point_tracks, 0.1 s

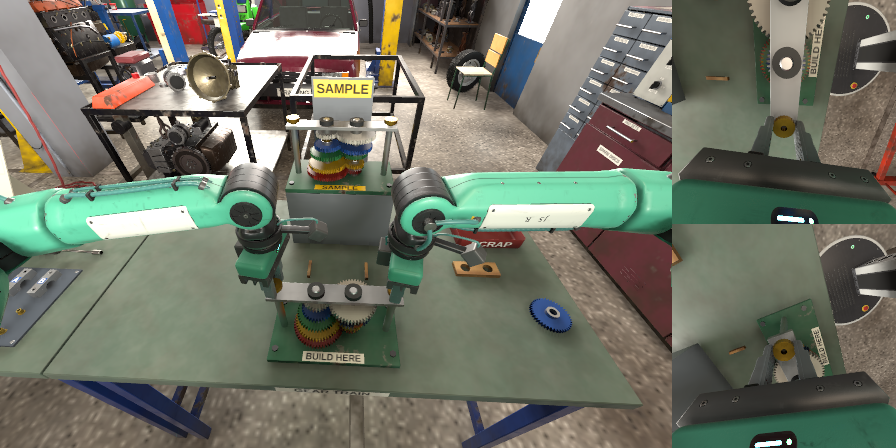R 113 120 508, 0 73 69, -24 67 -70, 28. L -118 113 516, 0 73 68, -19 67 -72, 29. Base. Camera 608, 0 -73 -68
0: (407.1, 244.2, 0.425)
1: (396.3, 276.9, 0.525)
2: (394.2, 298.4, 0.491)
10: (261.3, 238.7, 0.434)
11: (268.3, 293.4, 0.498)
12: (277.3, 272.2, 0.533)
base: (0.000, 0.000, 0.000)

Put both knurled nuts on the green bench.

0: (408.2, 240.6, 0.419)
1: (396.4, 280.3, 0.509)
2: (395.5, 289.2, 0.495)
10: (260.4, 235.1, 0.429)
11: (270.4, 284.3, 0.503)
12: (274.2, 275.6, 0.518)
